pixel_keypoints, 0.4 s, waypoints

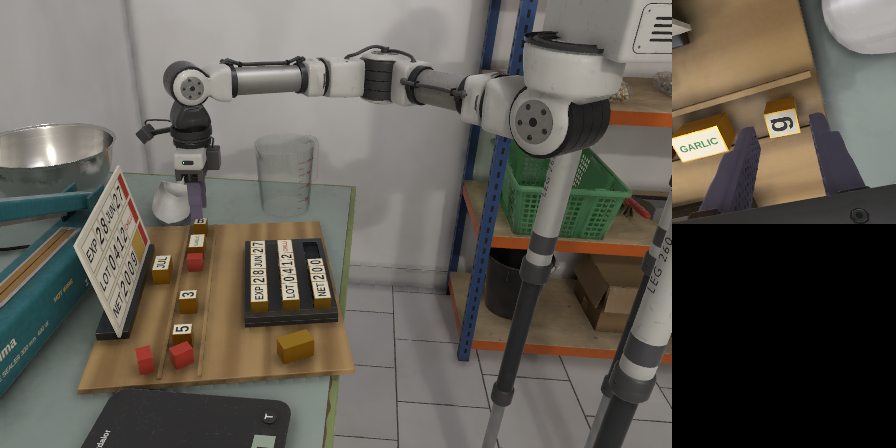R -251 -32 1004, -3 89 46, -7 -46 89, 38. Base. Camera 521, 3 -88 -47

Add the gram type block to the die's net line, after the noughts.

R358399510361502510366481510 B500500500
